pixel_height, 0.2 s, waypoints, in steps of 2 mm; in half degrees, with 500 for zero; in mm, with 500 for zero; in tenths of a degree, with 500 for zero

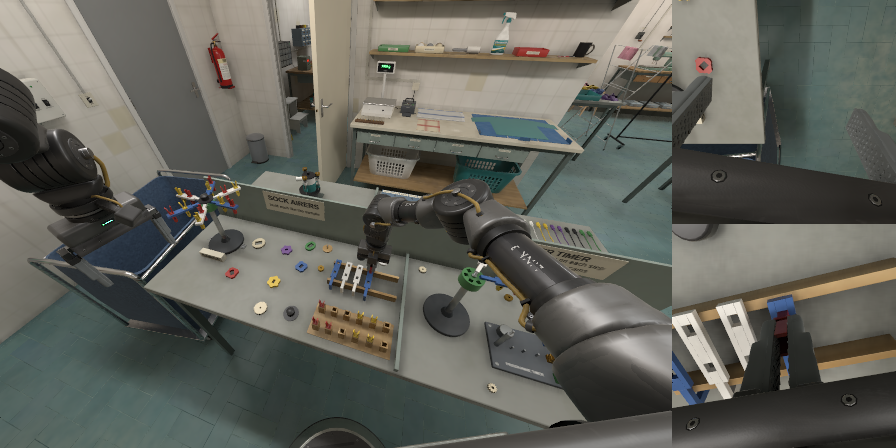R 133 695 499, 0 100 0, 95 0 -30, 8. L -391 354 279, 0 100 0, -51 0 -86, 110. Base. Camera 1624, 0 69 73, 100 0 0

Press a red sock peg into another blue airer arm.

R370268461500500500492 L139256635 B500500500
